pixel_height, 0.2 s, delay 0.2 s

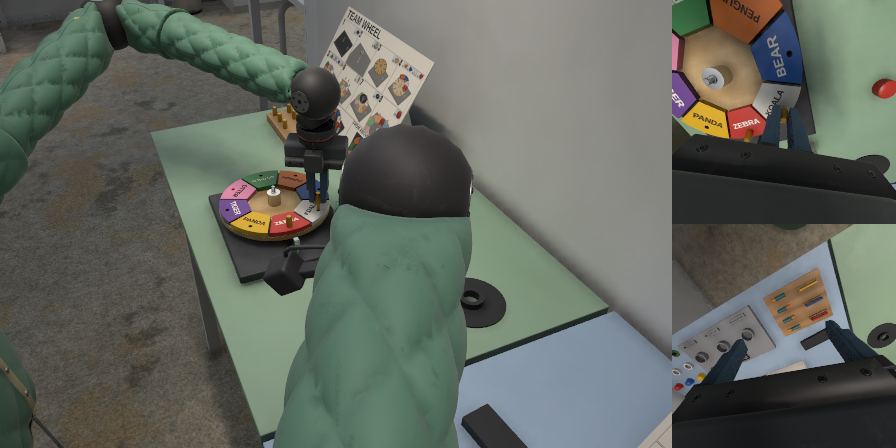R 44 419 315, 0 100 0, -15 0 99, 110. L -39 621 917, 0 100 0, 99 0 -13, 11. Base. Camera 706, 0 60 80, 100 1 0

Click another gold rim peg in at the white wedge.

R388390287 L317197080500500500489 B500500500
